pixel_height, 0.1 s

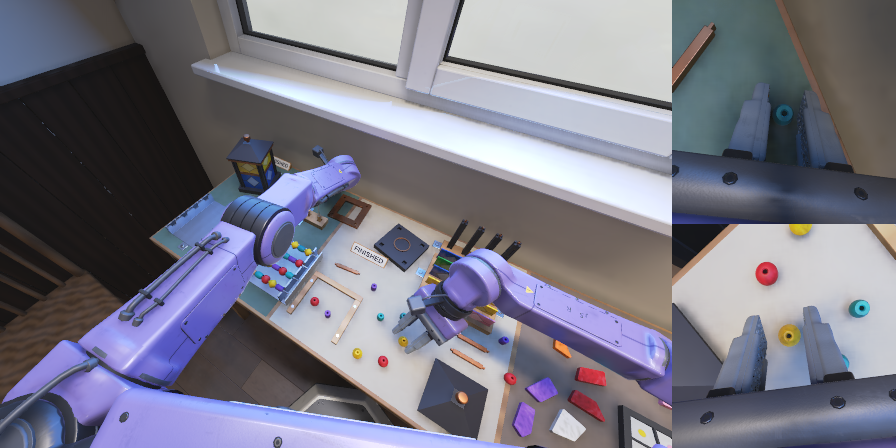R 146 573 147, -44 87 -23, -47 0 88, 33. L -48 604 638, -31 75 59, 88 0 47, 26. Base. Head 7 52. Camera 625, 0 79 62, 100 0 0

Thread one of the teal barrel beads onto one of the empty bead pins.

R405336052 L321184021500500500474 B500500500 E500500
